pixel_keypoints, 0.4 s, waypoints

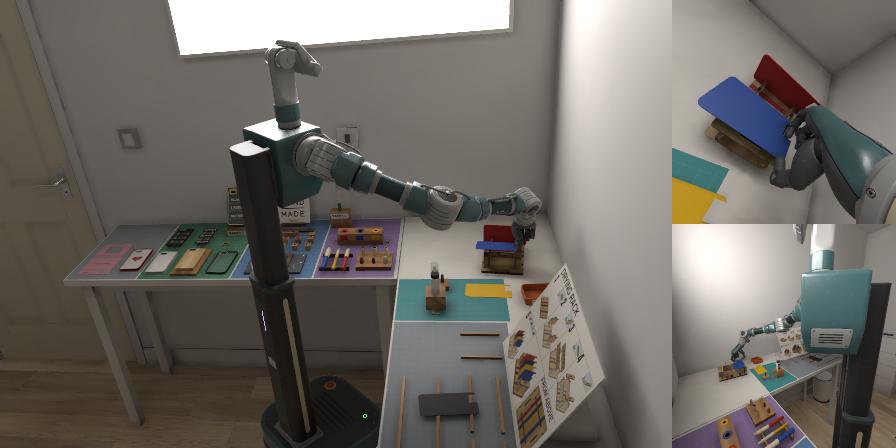R 597 86 1956, 7 95 32, 25 -32 91, 20, tips 17 22 108, 17 69 108, 6 45 63, -11 43 56, -22 42 51. Base. Camera 1115, -11 -88 -46

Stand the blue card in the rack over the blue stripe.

R680489502680543505679538498t500516493i503484492m500500500r500500500l500500500
